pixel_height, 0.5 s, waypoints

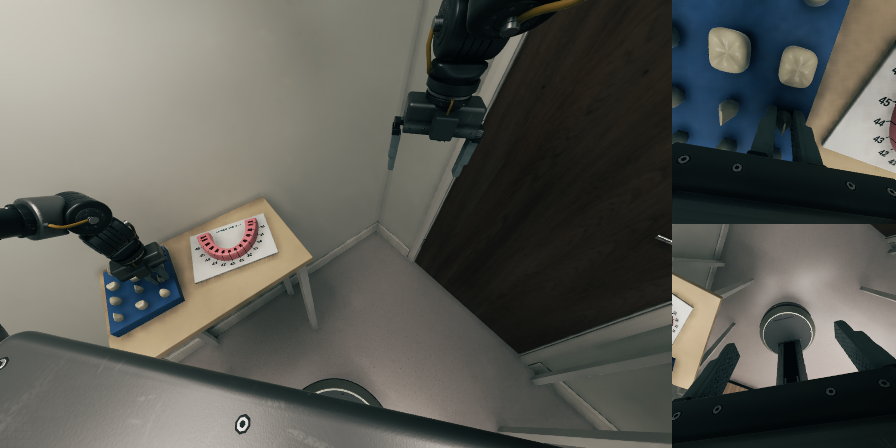R 166 276 371, 0 100 0, 98 0 -18, 110. L -527 651 328, 0 100 0, 81 0 59, 18. Base. Camera 697, 0 77 64, 100 0 0

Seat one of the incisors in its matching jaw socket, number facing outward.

R423164422 L156275063500500500495 B500500500
